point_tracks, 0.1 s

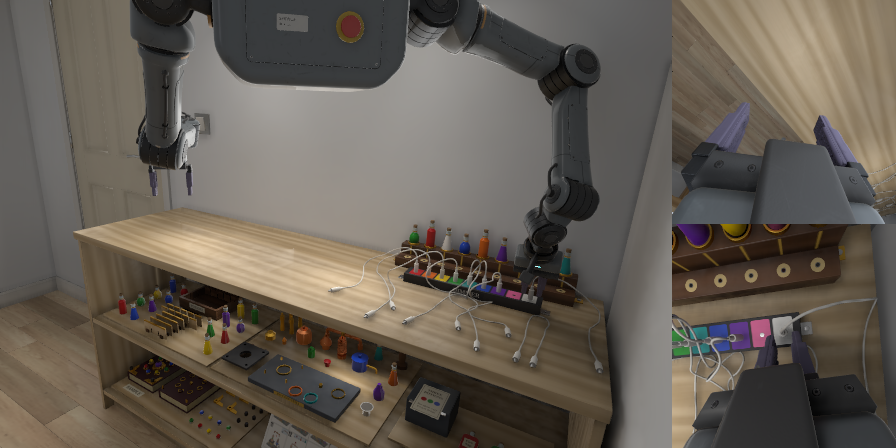R 485 158 998, 19 73 65, 88 16 -44, 23. L -519 -104 1285, -3 96 28, 98 -3 22, 94. Base. Camera 479, 3 -96 -28
0: (538.0, 253.7, 0.919)
1: (521.8, 284.9, 1.007)
2: (540.9, 289.0, 0.988)
10: (168.6, 152.3, 1.252)
11: (190.6, 190.1, 1.297)
12: (152.5, 190.5, 1.273)
base: (0.000, 0.000, 0.000)

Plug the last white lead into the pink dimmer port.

0: (540.3, 241.5, 0.914)
1: (522.5, 279.1, 0.989)
2: (542.0, 283.4, 0.970)
